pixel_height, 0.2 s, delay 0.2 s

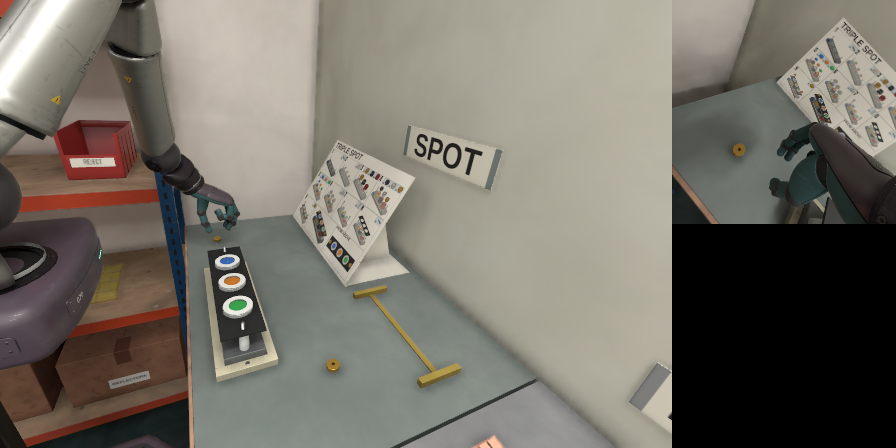R -292 389 759, 0 100 0, 76 0 65, 32, tips 15 23 124, 23 70 125, 6 71 125, -10 40 66, -21 39 59. Base. Camera 472, 3 43 90, 100 -7 0

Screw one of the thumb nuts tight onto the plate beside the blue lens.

R215222065501494500499t500500500i500500500m500500499r500500500l500500500 B500500500
